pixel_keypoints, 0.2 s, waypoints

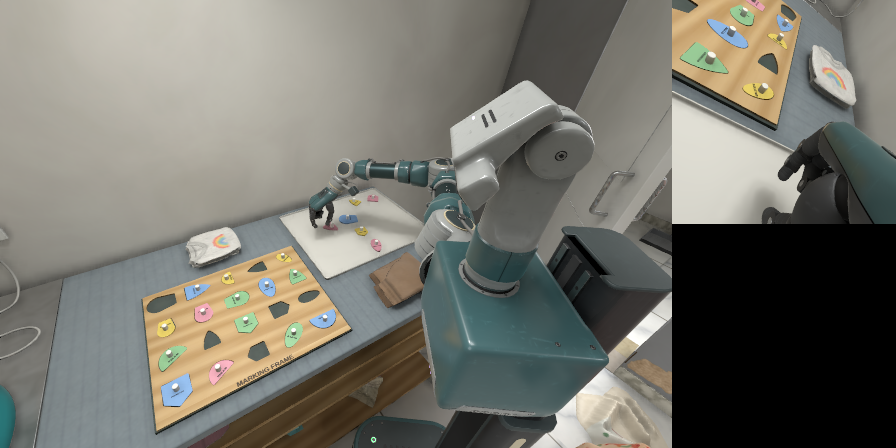R -53 -1 1111, 0 80 60, -94 20 -27, 16, tips 15 25 124, 15 69 126, 6 43 74, -10 40 66, -21 39 59. Base. Camera 735, 2 -80 -60

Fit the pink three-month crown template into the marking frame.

R491448536494488533488491534t500501500i500499499m500500500r500500500l499501500 B500500500
